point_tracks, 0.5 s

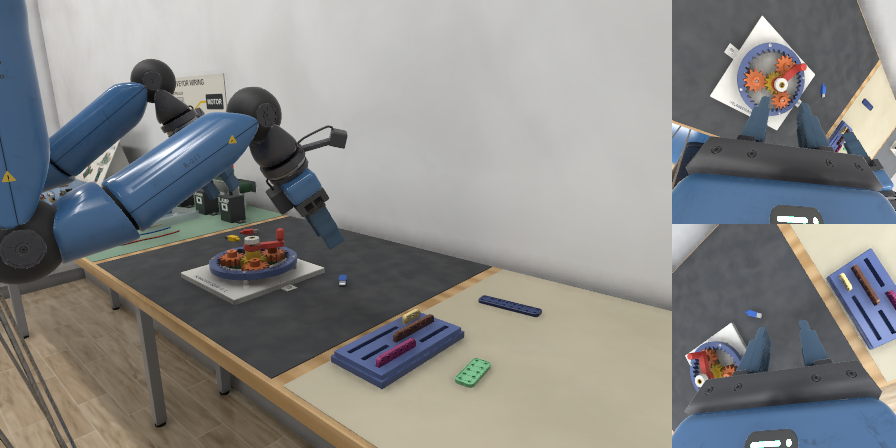R -14 13 797, 44 73 52, 38 37 -85, 42. L -219 -70 952, 46 81 36, 86 -30 -41, 40. Base. Camera 360, -4 -96 -26
0: (289.8, 172.7, 0.734)
1: (319.5, 223.9, 0.823)
2: (333.6, 238.8, 0.770)
10: (185.8, 131.8, 0.909)
11: (233.3, 181.3, 0.940)
12: (209.4, 191.7, 0.964)
base: (0.000, 0.000, 0.000)

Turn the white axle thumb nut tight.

0: (289.8, 172.7, 0.735)
1: (319.5, 223.9, 0.823)
2: (333.6, 238.8, 0.770)
10: (171.6, 128.2, 0.900)
11: (225.2, 172.9, 0.932)
12: (203.1, 186.0, 0.959)
